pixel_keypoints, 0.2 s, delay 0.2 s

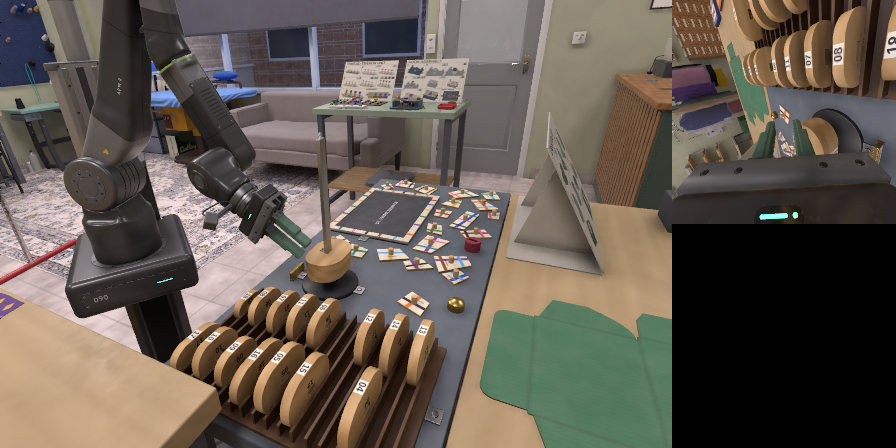R -67 42 709, 77 63 -9, -43 62 65, 24. Base. Camera 464, -5 -90 -43

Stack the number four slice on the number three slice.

R437482319491561360475572366 B500500500
